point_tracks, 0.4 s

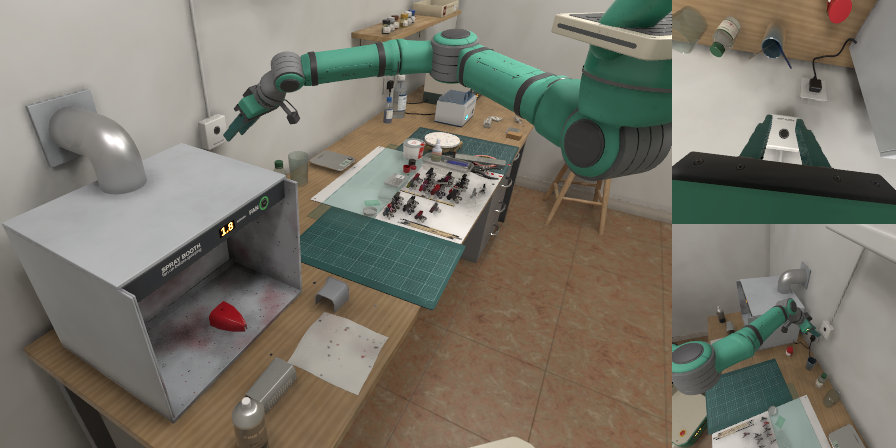R -280 -255 1218, -61 37 70, -52 47 -71, 43. Camera 770, 1 -83 -56
0: (255.2, 107.6, 1.134)
1: (242.0, 127.9, 1.240)
2: (226.3, 135.2, 1.195)

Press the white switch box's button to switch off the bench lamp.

0: (274.6, 105.7, 1.101)
1: (267.9, 122.6, 1.234)
2: (234.3, 139.1, 1.136)
